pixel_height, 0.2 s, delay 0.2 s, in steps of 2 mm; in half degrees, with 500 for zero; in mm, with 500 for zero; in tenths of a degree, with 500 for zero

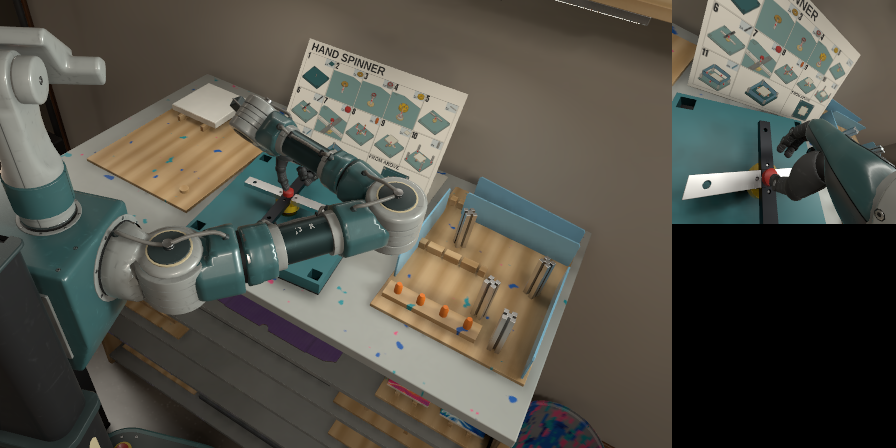R -20 746 919, 1 100 0, 82 -1 57, 33, tips 15 23 125, 23 70 126, 6 71 126, -10 40 66, -22 40 59. Base. Camera 1708, 6 68 73, 100 -9 0

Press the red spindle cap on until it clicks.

R298183476500500501501t500501500i500500500m500500500r500500499l500500500 B500500500
